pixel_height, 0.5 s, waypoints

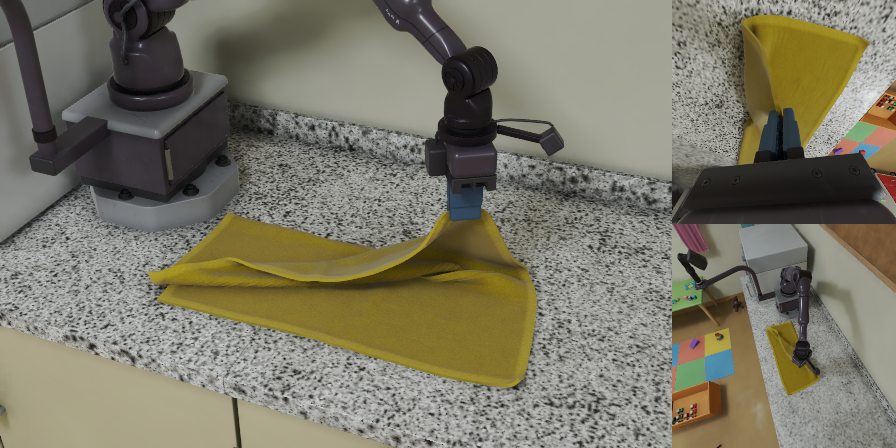R 155 591 917, 4 100 -1, 9 -1 -100, 4. Camera 750, -1 56 83, 100 1 0

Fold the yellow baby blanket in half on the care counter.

R487279115490483481496
